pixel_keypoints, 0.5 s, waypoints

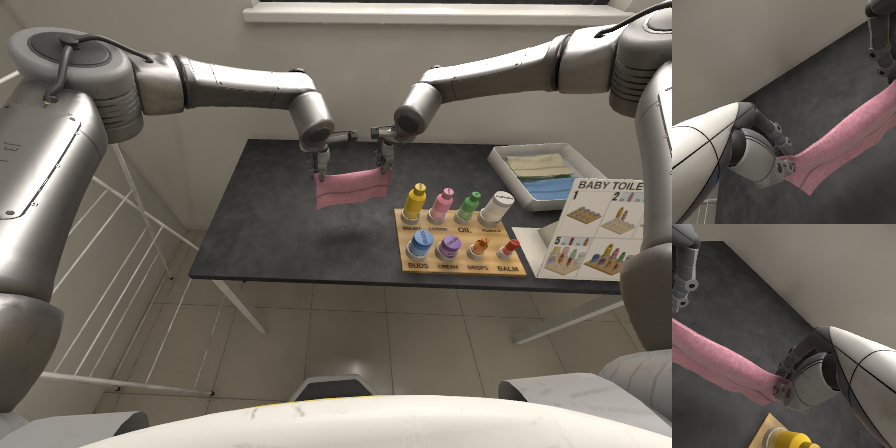R 143 -165 741, 2 72 69, -14 -69 71, 3, tips 18 44 133, 24 63 135, 6 64 134, -11 60 132. L -44 -141 726, 2 72 69, 14 68 -71, 2, tips 18 -44 133, 26 -61 135, 7 -63 135, -11 -56 132. Base. Head -4 52. Camera 690, 0 -61 -79

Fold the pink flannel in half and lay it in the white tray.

R552358502547419506545415498t501513495i499491497m500497499r500501500 L482369501485429505484425497t501486495i498510496m500506498r500500500 B594489485
